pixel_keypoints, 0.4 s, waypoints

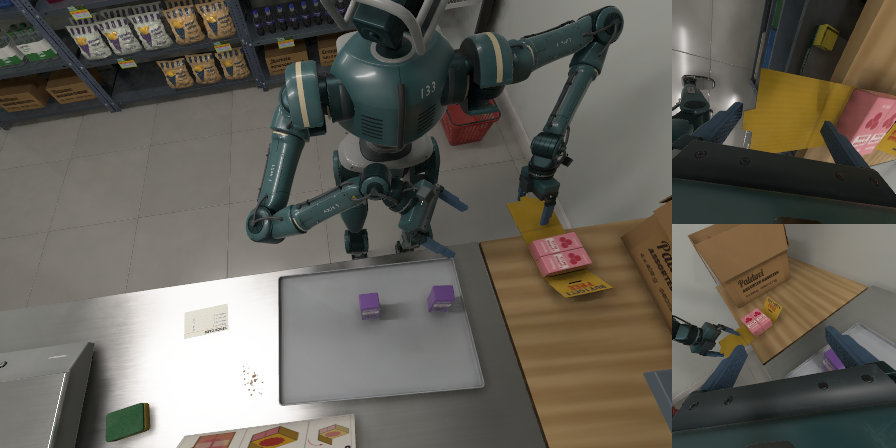R 260 12 781, 85 48 21, -37 84 -39, 110. L 581 -46 1054, 17 75 64, 14 62 -77, 110. Base. Camera 977, -10 -46 -88

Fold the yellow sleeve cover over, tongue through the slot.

R573466500 L706422480714496471685456483 B500500500
